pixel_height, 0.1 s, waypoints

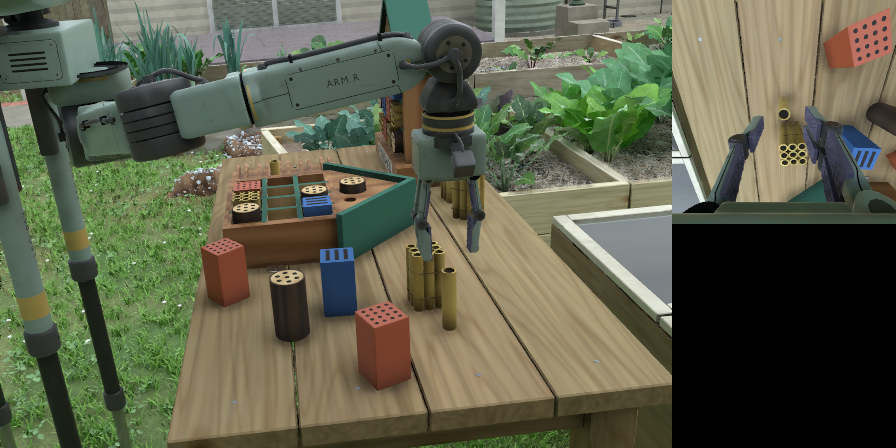R 123 373 851, 0 100 0, -100 0 -9, 52. Base. Camera 505, -3 37 93, 100 7 0

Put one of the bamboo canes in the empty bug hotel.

R448265094500500500481 B500500500
